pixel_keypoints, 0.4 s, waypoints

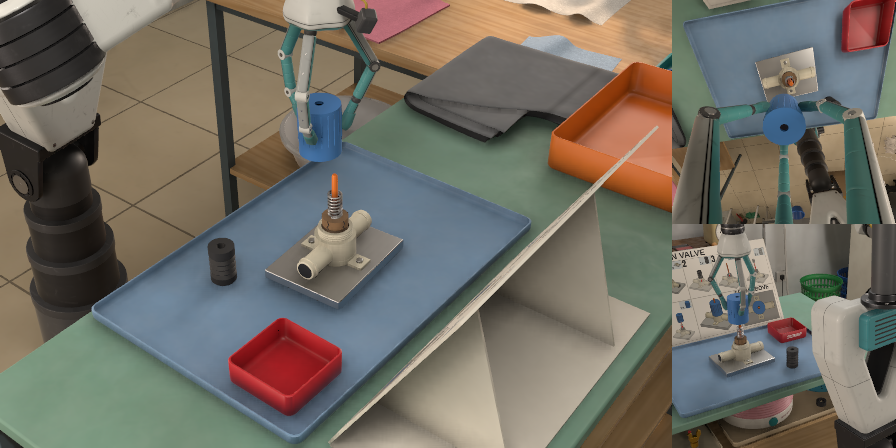R -20 -127 1255, 0 81 59, -98 13 -17, 49, tips 0 -30 199, 26 16 199, -28 16 199. Camera 843, -1 -80 -59

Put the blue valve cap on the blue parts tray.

R463278584484392576444395582t500522494i474482490m528481490
